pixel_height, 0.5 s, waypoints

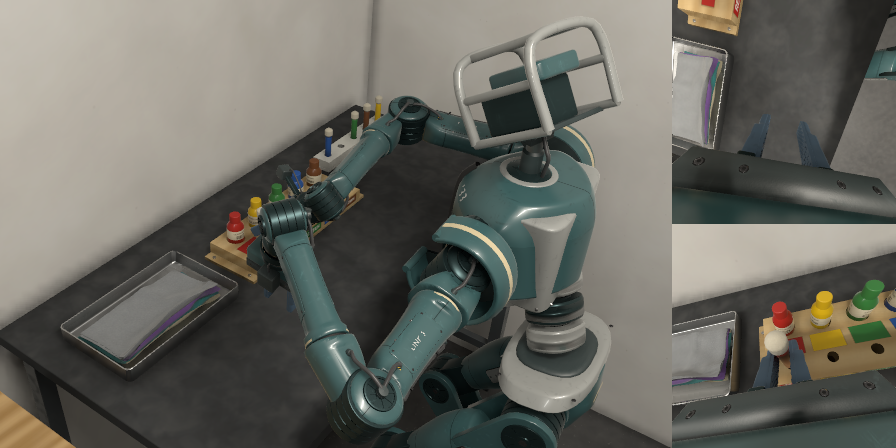R -123 933 1275, -63 64 44, 57 0 82, 15. L -63 860 975, -4 96 26, 82 18 -54, 38. Base. Camera 1031, 2 58 81, 100 -4 0

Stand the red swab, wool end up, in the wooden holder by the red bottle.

R260230088500500500497 B500500500
